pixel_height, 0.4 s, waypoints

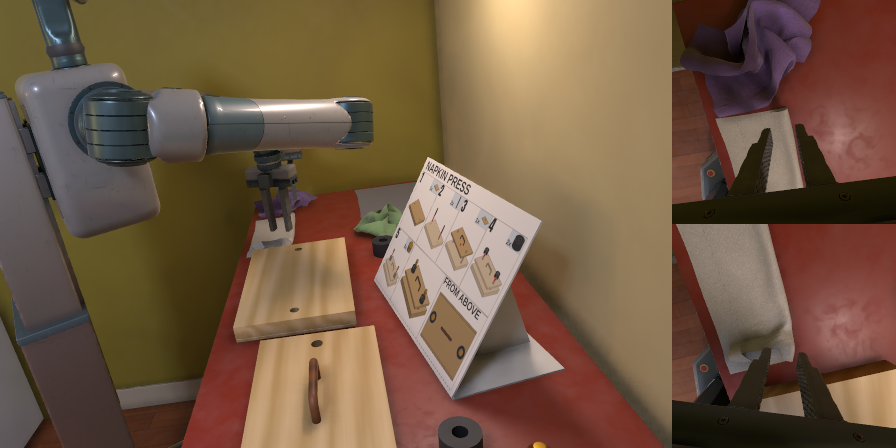R -219 498 1314, 0 100 0, 94 0 -35, 35. L -219 490 1542, 0 100 0, 100 0 1, 32. Base. Camera 565, -5 36 93, 99 14 0

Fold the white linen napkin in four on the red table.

R284229056501465500492 L289200058501498500500 B500500500
